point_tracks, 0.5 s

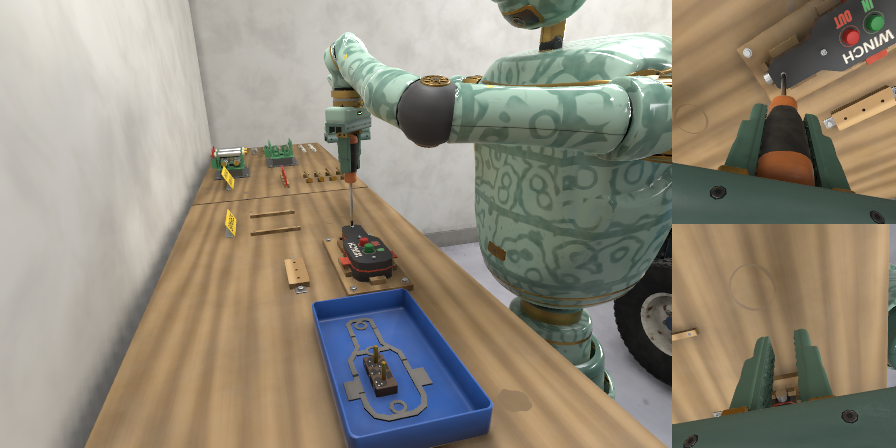R 33 -146 1020, 5 93 35, 98 -12 18, 18. L 31 -126 825, 4 93 36, -52 32 -79, 29. Base. Camera 375, -5 -93 -35
0: (345.6, 120.4, 0.978)
1: (340.5, 168.0, 1.016)
2: (354.6, 166.6, 1.023)
10: (347.8, 105.1, 0.783)
11: (343.6, 166.3, 0.806)
12: (355.0, 161.6, 0.845)
base: (0.000, 0.000, 0.000)

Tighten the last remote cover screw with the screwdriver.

0: (345.4, 120.5, 0.977)
1: (340.3, 168.1, 1.016)
2: (354.4, 166.7, 1.023)
10: (346.7, 105.3, 0.782)
11: (344.5, 164.5, 0.823)
12: (353.7, 163.6, 0.826)
